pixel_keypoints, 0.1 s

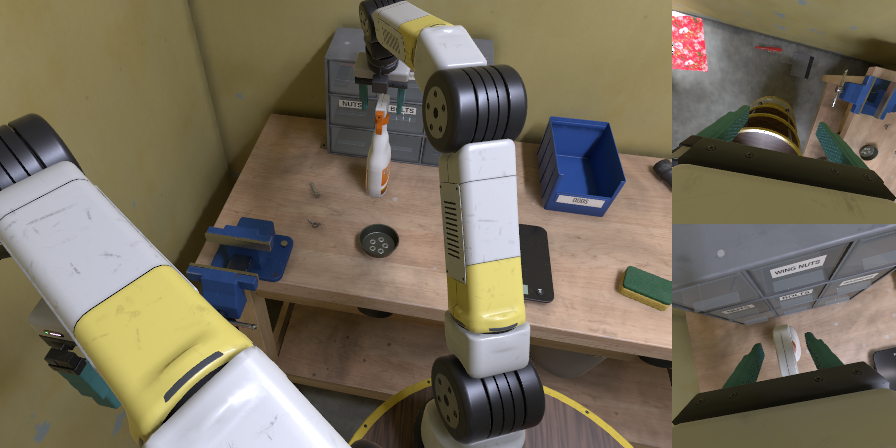R 106 -273 1091, 8 38 92, 98 15 -14, 68. L -230 140 542, 2 67 74, 21 -73 65, 110. Camera 881, -1 -67 -74

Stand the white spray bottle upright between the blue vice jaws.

R545270500534320497555323503 L258592500325611500270763500
